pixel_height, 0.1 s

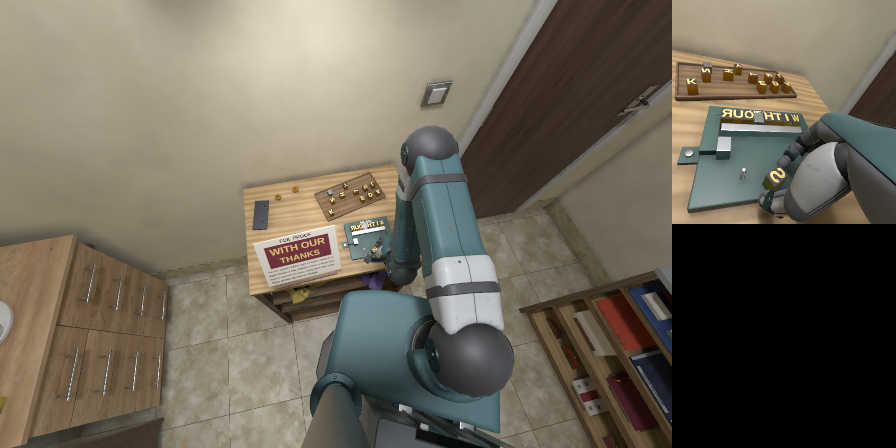R 142 916 356, -35 93 13, 39 2 92, 19, tips 16 23 124, 16 71 125, 6 43 74. Base. Head 14 63. Camera 950, 0 89 45, 100 0 0

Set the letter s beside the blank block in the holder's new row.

R375250031509519517501t500500500i500500500m500500500 B500500500 E500500
